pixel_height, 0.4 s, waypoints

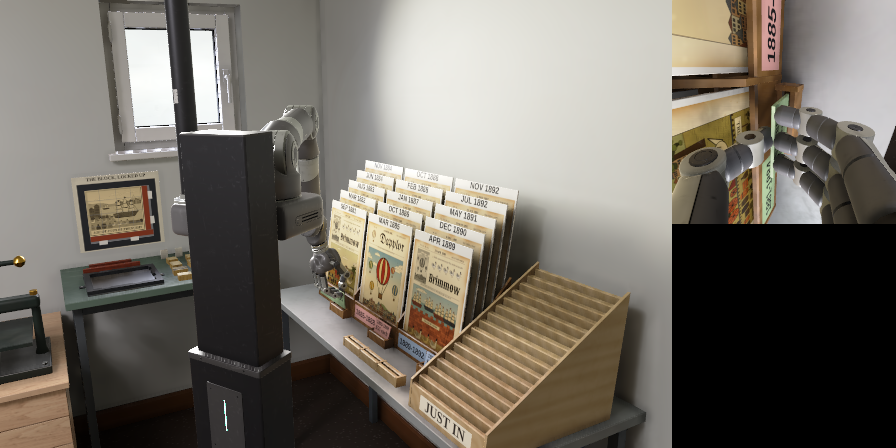R -19 732 2026, 28 95 14, -85 31 -43, 0, tips 0 -22 175, 30 -1 169, 0 -1 169, -30 -1 169. Base. Camera 820, -1 23 97, 100 3 0

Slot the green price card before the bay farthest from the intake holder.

R335297067500500500500t500531484i500486491m500486491r500486491 B500500500
